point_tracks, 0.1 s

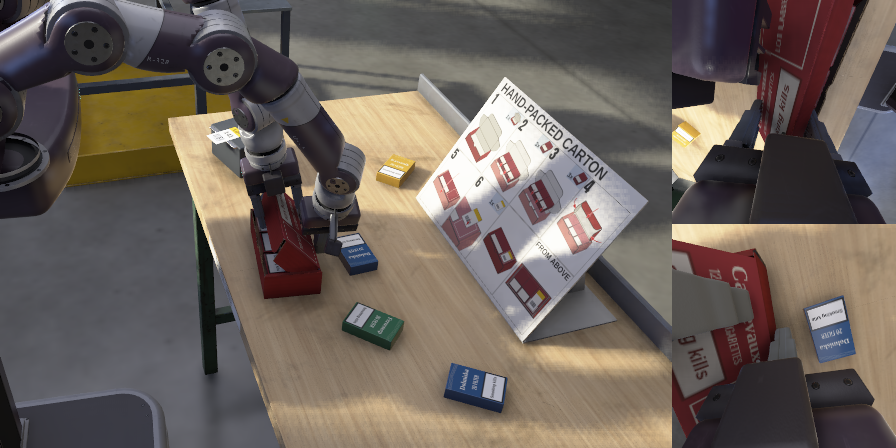R -28 35 1293, -17 54 82, 97 -8 25, 0. L -99 -17 1296, 13 76 64, -97 24 -8, 60. Base. Camera 858, 7 -79 -61
0: (330.4, 205.3, 1.194)
1: (314.1, 243.1, 1.291)
2: (324.9, 242.2, 1.296)
10: (267.4, 159.5, 1.219)
11: (258.3, 218.8, 1.293)
12: (301.6, 208.4, 1.299)
base: (0.000, 0.000, 0.000)

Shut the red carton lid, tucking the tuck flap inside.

0: (329.6, 205.3, 1.194)
1: (313.3, 243.2, 1.290)
2: (324.1, 242.3, 1.295)
10: (268.2, 159.6, 1.220)
11: (256.8, 218.8, 1.292)
12: (299.8, 209.6, 1.301)
